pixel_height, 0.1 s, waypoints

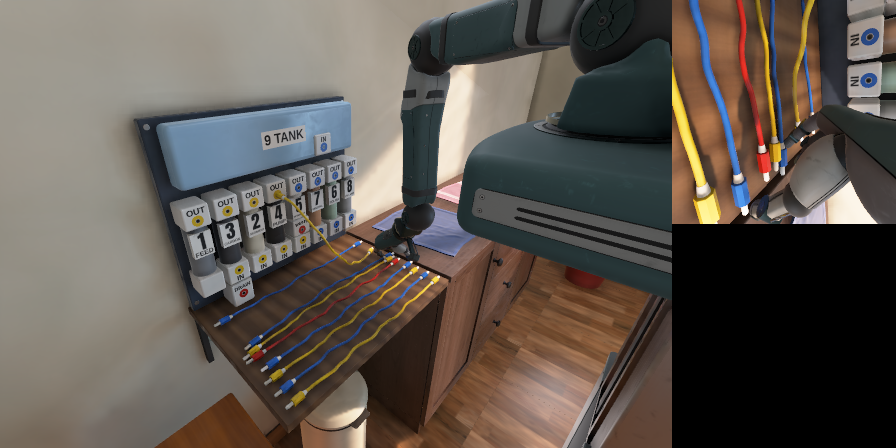R 168 525 817, 38 82 42, -87 17 46, 50, tips 15 2 124, 15 91 125, 7 44 74. Camera 550, -1 45 89, 100 2 0

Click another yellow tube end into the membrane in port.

R394255024500500500501t500499500i500500500m500500500
